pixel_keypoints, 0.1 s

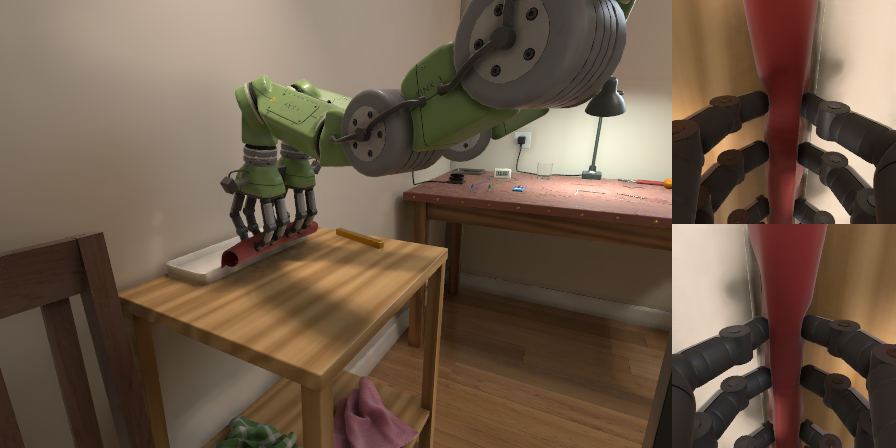R -103 5 846, -13 94 31, 85 27 -46, 15, tips 18 -14 147, 18 17 147, -18 17 148, -18 -15 147. L -151 27 769, -10 93 37, -85 -27 46, 15, tips 19 15 147, 18 -16 148, -18 -16 148, -18 15 147. Base. Camera 298, -1 -96 -27

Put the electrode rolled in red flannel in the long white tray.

R447419516440499509447503516t500520491i500472487m500473487r500525488 L413429519410516511418519520t500482492i500528487m500528487r500474488 B500500500
